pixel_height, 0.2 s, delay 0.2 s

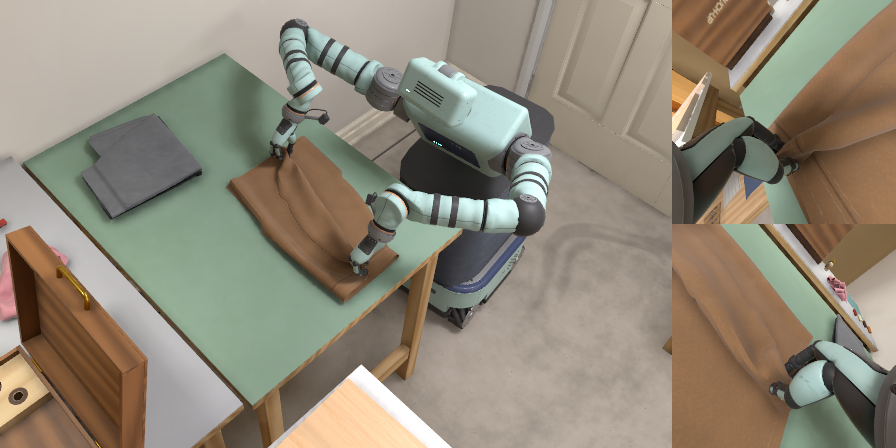R -122 1363 1334, 8 100 6, -78 10 -62, 0, tips 15 34 103, 18 48 106, 1 46 105. L 77 1361 959, 6 100 7, 72 -9 69, 0, tips 15 -34 103, 19 -46 107, 4 -38 104. Base. Camera 1392, 1 78 63, 100 -1 0

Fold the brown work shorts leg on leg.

R286154030504500495511t498493501i500503499m502505500 L362267031505500494505t497503501i499498498m499489501 B500500500
